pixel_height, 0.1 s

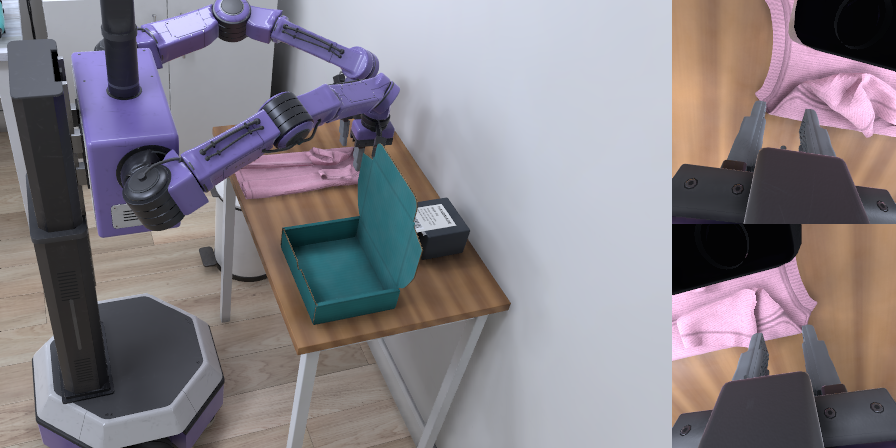R 217 1096 1430, -1 100 0, 96 1 28, 36. L 184 1104 1541, 4 99 -11, -94 0 -33, 36. Base. Camera 1151, 9 67 73, 99 -13 0

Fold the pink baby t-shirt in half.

R365168039500496499500 L351142036500500500500 B500500500
